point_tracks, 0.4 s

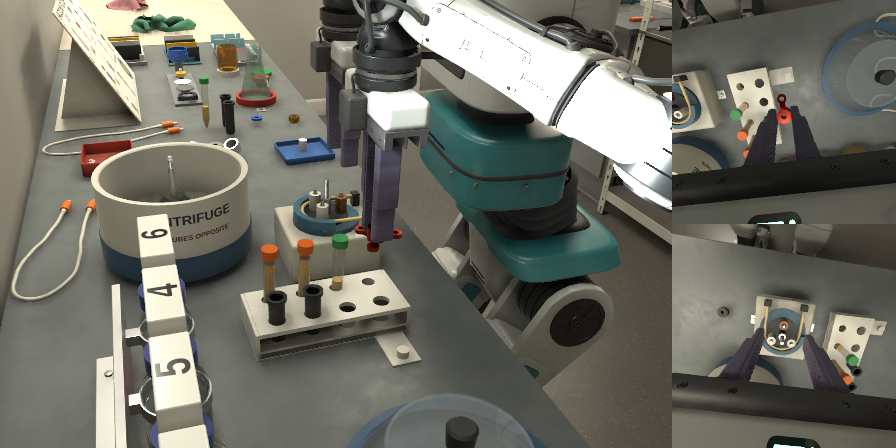R 9 -111 988, -2 88 48, 29 47 -84, 60. L 48 0 764, -2 87 49, 29 47 -83, 21. Base. Camera 563, 2 -88 -48
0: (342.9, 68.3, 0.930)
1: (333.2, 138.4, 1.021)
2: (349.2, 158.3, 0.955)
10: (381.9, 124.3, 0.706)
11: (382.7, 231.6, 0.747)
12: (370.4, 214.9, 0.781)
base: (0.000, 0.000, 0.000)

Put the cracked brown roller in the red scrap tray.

0: (342.0, 102.5, 0.954)
1: (335.5, 171.7, 1.033)
2: (345.4, 185.3, 0.991)
10: (382.2, 124.2, 0.706)
11: (381.3, 229.2, 0.752)
12: (372.2, 217.0, 0.776)
